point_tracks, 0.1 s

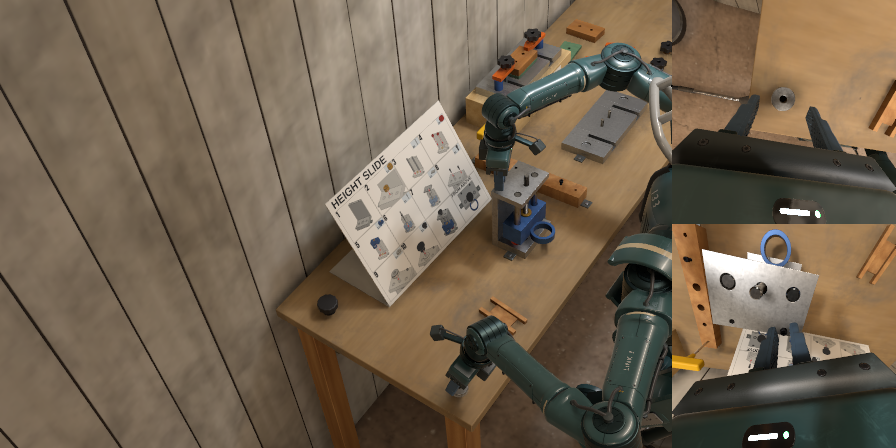R 375 -97 1867, 14 67 73, -26 74 -63, 17. L 261 316 1694, -9 52 85, 63 -63 46, 66. Base. Camera 1531, -15 -68 -72
0: (499.2, 141.5, 1.779)
1: (500.0, 174.8, 1.879)
2: (497.8, 186.3, 1.855)
10: (474.5, 353.1, 1.592)
11: (472.1, 360.9, 1.713)
12: (449.0, 390.4, 1.674)
base: (0.000, 0.000, 0.000)

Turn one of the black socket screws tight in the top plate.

0: (498.7, 141.8, 1.779)
1: (498.0, 177.6, 1.874)
2: (499.3, 183.8, 1.860)
10: (474.6, 353.1, 1.592)
11: (472.2, 360.9, 1.714)
12: (449.0, 390.4, 1.674)
